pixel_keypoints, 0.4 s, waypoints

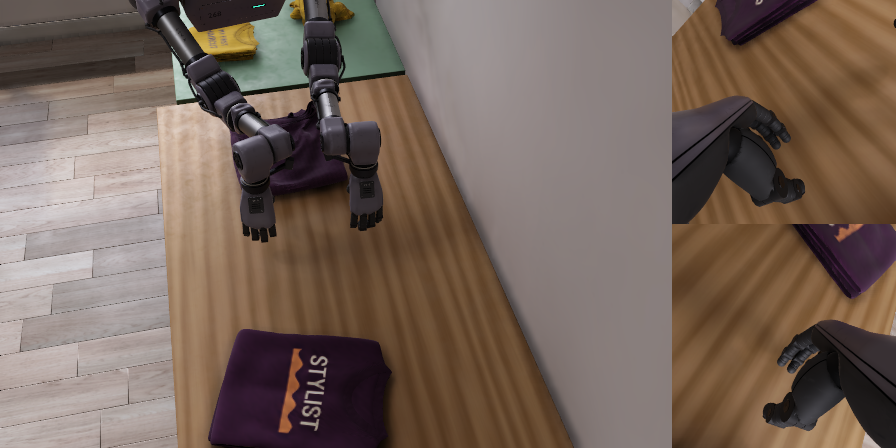R -165 -12 1717, -4 18 98, 10 98 -18, 50, tips 15 14 124, 23 79 126, 5 79 126, -14 80 122, -35 80 109. L 46 -33 1733, -6 28 96, -11 -96 27, 49, tips 15 -15 124, 23 -79 125, 5 -79 125, -14 -79 121, -35 -80 110. Base. Camera 1370, 0 -66 -75

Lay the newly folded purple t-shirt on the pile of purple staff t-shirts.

R428476500430472499432510500t500500500i500500500r500500500l500500500 L522455500516456500520501499t500500500i500500500m500500500r500500500l500500500 B403452551
